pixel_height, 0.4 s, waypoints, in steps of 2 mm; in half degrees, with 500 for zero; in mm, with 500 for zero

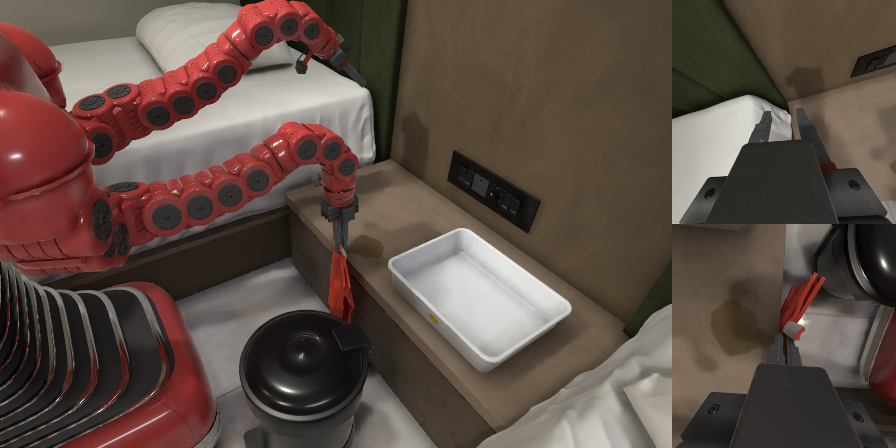R 29 701 796, 6 99 -8, -85 1 -52, 3. L 67 406 1150, 56 68 47, 44 23 -87, 36. Camera 1043, 1 62 79, 100 -2 0

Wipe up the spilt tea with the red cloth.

R343247167512499491497 L357077319
